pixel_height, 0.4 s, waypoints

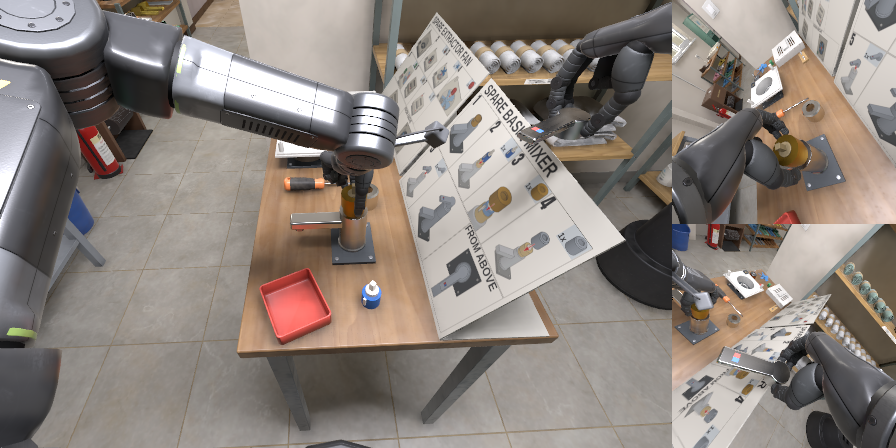R 304 215 377, 0 100 0, -28 0 96, 27, tips 15 25 124, 24 69 126, 6 64 125, -10 43 56, -22 42 51. L 29 404 440, 0 100 0, 19 0 -98, 57, tips 15 -10 125, 23 -82 126, 6 -83 126, -10 -41 62, -22 -39 56. Base. Head 13 46. Camera 548, -1 74 67, 100 1 0

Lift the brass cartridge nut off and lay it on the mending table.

R575117332500502500484t505537485i496472489m500490495r500500500l500500500 L351195143500595499501t500500500i500500500m499500500r500500503l500501504 B500499500 E497499
